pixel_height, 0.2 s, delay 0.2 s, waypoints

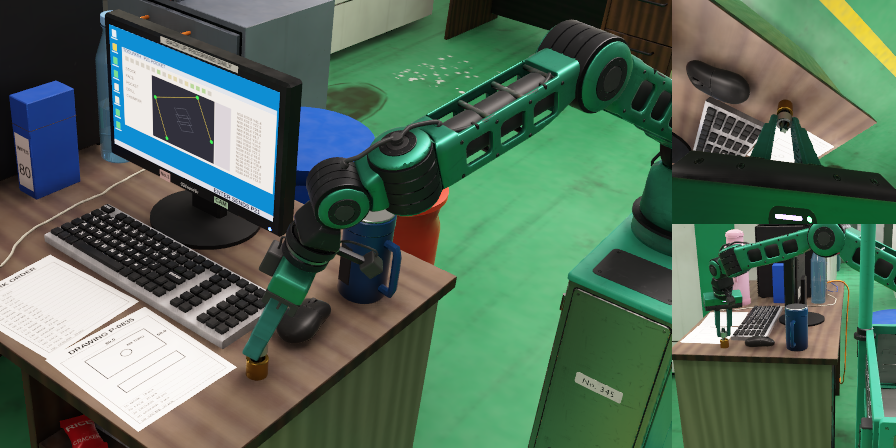R -43 806 993, -33 94 7, -22 0 -98, 26. Camera 864, 4 52 85, 100 -8 0

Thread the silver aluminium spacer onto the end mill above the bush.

R256347046500500500528
